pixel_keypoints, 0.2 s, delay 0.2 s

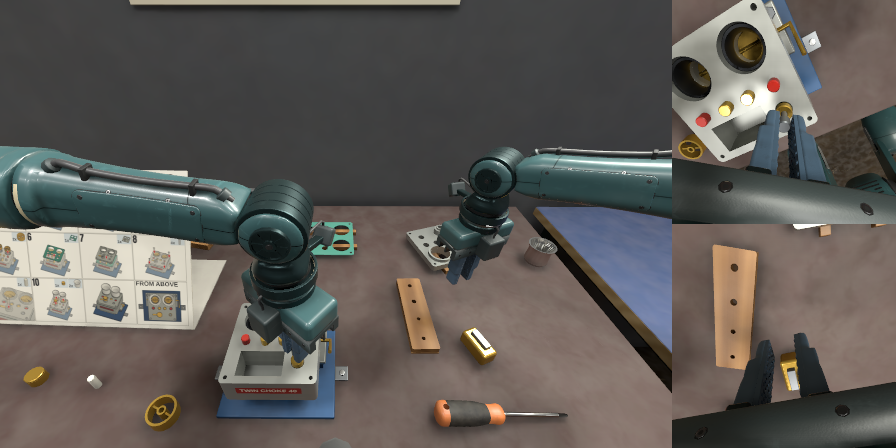R 228 92 560, -1 80 61, 93 -22 31, 21. L -54 163 404, 0 80 60, 76 39 -52, 11. Base. Head 0 37. Camera 518, 0 -80 -60

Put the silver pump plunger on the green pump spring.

L451601519466697519453679513 B500500500
